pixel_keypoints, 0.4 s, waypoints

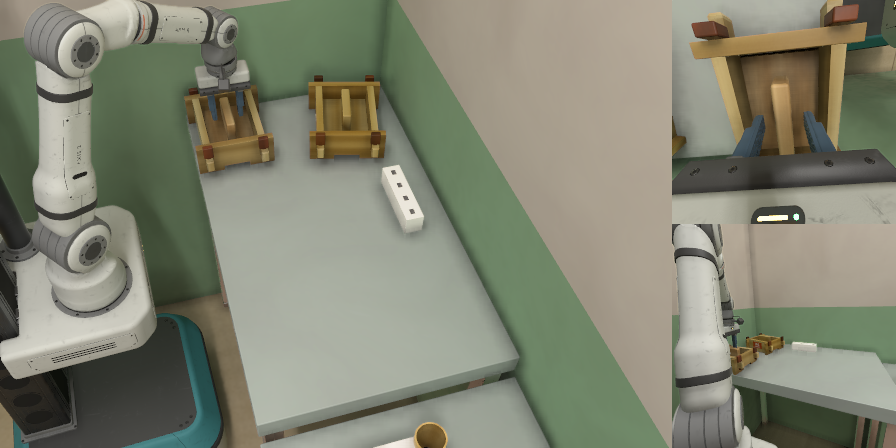R -247 -255 1596, -2 64 77, -96 19 -19, 48. Base. Camera 1152, 3 -64 -77

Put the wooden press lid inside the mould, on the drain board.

R382224461
